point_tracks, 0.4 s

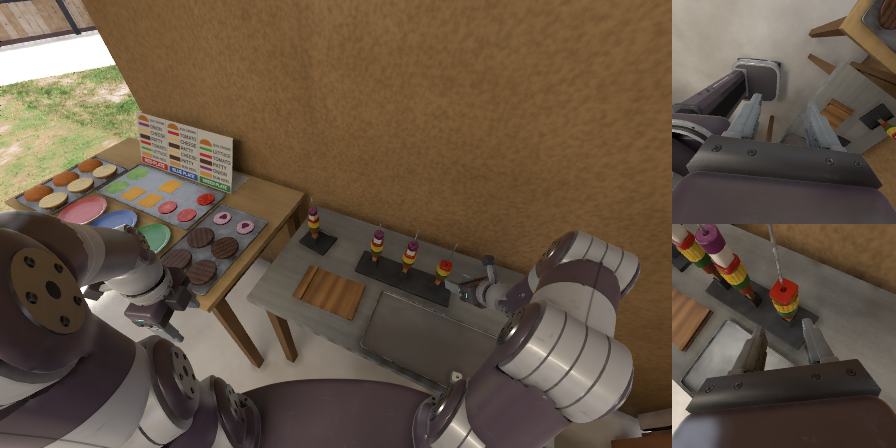R 379 181 836, -18 -1 98, 96 -20 17, 51. L -308 192 539, 0 68 73, 10 -73 68, 60. Base. Camera 908, 0 -68 -73
0: (484.4, 291.2, 0.718)
1: (446.3, 283.8, 0.830)
2: (466.3, 278.4, 0.842)
10: (152.4, 288.3, 0.452)
11: (191.4, 300.2, 0.566)
12: (171.9, 338.8, 0.512)
base: (0.000, 0.000, 0.000)

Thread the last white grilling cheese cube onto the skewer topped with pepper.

0: (491.4, 331.7, 0.681)
1: (450.1, 319.5, 0.791)
2: (468.9, 312.4, 0.805)
10: (152.3, 288.4, 0.451)
11: (191.4, 300.3, 0.566)
12: (171.9, 338.8, 0.512)
